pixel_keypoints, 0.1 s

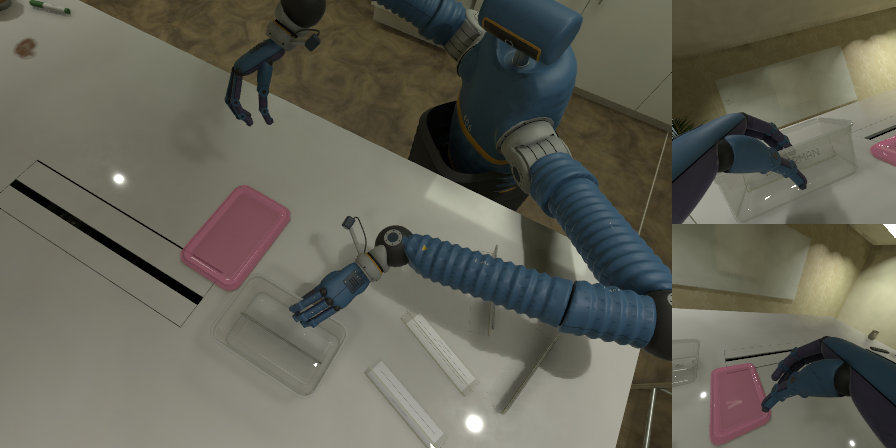R -160 -222 883, -3 85 52, -96 11 -24, 26, tips 15 21 145, 23 62 143, 6 62 143, -11 62 138. L -73 171 903, -72 47 51, 35 -38 85, 28, tips 15 -20 144, 23 -63 142, 6 -62 142, -10 -64 138. Camera 1974, 3 -45 -89

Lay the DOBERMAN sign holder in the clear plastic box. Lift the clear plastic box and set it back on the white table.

R419249500436339501411341499t500501500i500500500m500500500r500500500 L506584495470607498459628492t500503500i500497500m500496500r500497500
